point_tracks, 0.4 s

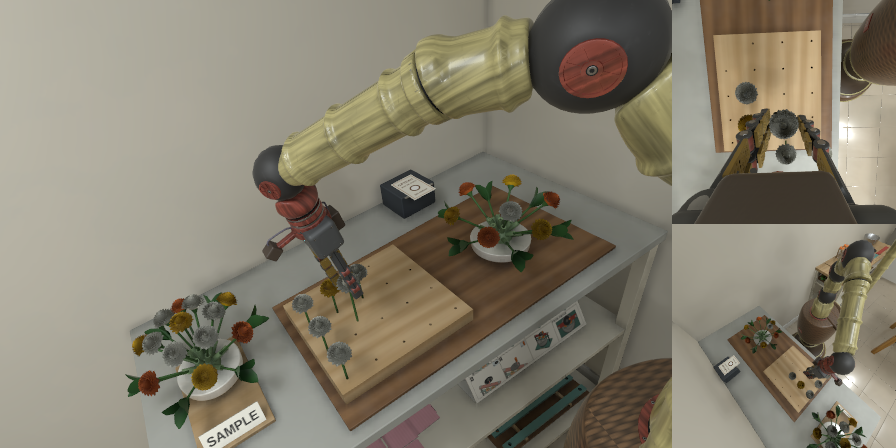R 22 109 813, 38 67 64, 49 44 -75, 44. Base. Camera 761, -20 -78 -59
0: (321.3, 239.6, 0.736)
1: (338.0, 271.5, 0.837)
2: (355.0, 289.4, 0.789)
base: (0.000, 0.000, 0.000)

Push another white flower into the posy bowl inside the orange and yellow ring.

0: (351.1, 202.2, 0.764)
1: (367.3, 240.0, 0.857)
2: (384.1, 250.5, 0.816)
